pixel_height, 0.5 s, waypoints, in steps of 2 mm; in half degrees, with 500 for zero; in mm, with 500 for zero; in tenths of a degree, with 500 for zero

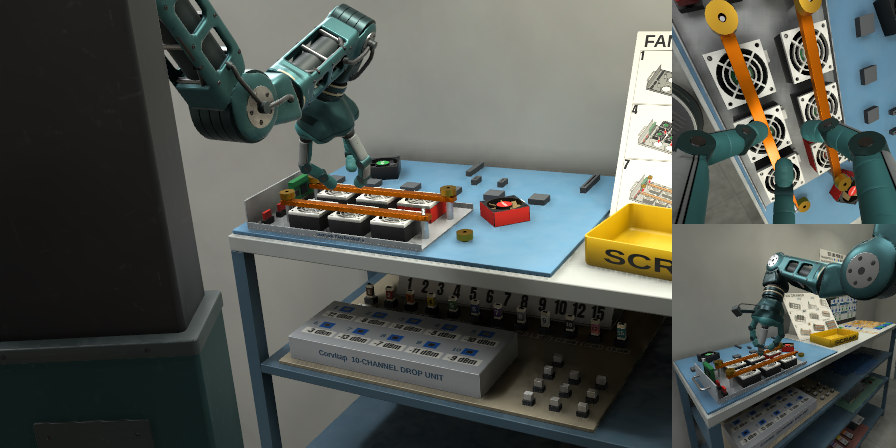R -32 461 1464, 18 93 31, 96 -24 16, 36, tips 0 -26 152, 23 13 153, -23 13 153. Base. Camera 1444, -4 35 94, 99 11 0

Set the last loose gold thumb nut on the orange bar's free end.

R374175491499424447501t500500500i500500500m500500500
